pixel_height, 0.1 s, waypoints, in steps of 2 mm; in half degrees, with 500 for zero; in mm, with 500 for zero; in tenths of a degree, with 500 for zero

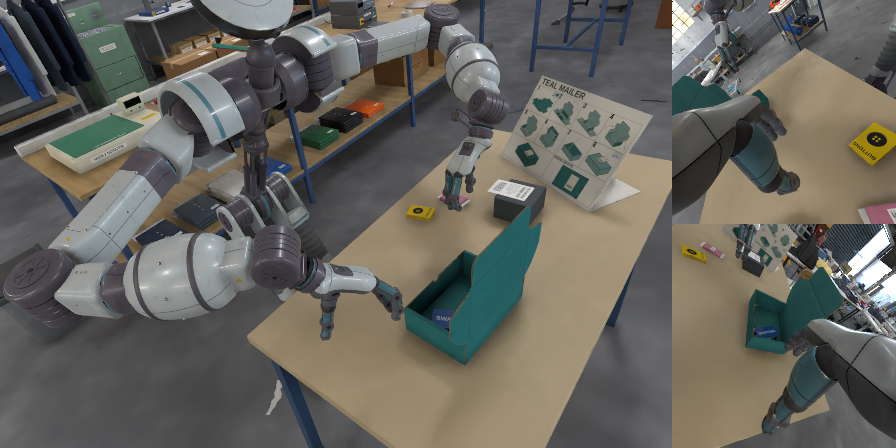R -68 680 576, 3 100 -9, 95 0 30, 119, tips 21 -14 152, 30 130 153, 6 130 155. L 239 738 1036, 2 100 -3, 65 1 76, 75, tips 21 -10 153, 30 -105 155, 6 -105 154. Base. Camera 1673, -10 60 80, 99 17 0

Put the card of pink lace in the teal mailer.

R359319496500500500499t500500500i500500500m500500500 L462185468502506501501i500500500m500500500 B500500499
